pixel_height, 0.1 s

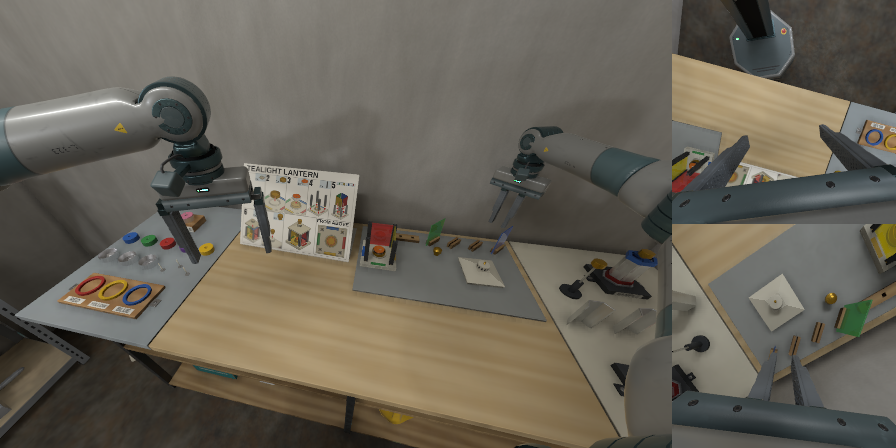R 534 464 603, 0 100 -2, -64 2 77, 27. L -209 330 333, 0 100 0, -98 0 -21, 128. Base. Camera 612, 0 62 79, 100 0 0

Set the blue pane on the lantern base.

R510221142500511498499 L231249282500500500500 B500500500
